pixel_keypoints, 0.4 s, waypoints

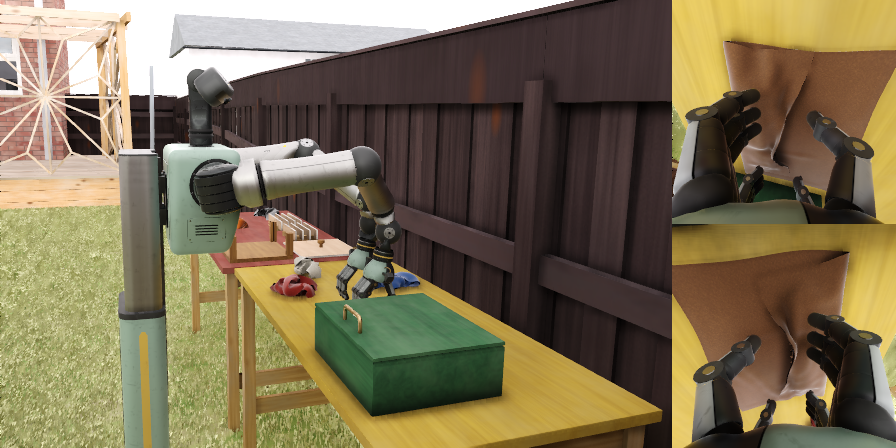R 105 249 1859, -20 97 12, -93 -15 -34, 53, tips 0 -36 145, 23 35 147, 0 35 146, -23 35 147. L 60 223 1992, -22 97 11, 92 17 35, 53, tips 0 36 145, 23 -35 146, 0 -35 147, -23 -34 147. Base. Camera 634, 1 -98 -18

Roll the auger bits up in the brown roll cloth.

R540566499541628498516621496t500500500i500500500m500500500r500500500 L522550498523608497499600495t500500500i500500500m500500500r500499500 B500500500
